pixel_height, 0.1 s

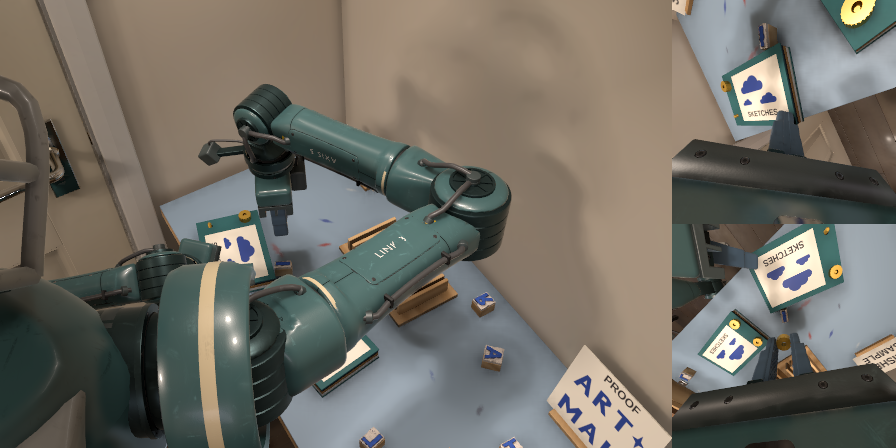R -116 848 738, 1 100 0, -9 0 100, 18. L -225 940 697, 12 82 57, -23 58 -78, 0. Base. Camera 978, -3 76 65, 100 4 0

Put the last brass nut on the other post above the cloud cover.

R250228137499452501491 L213282035499500500500 B500500500
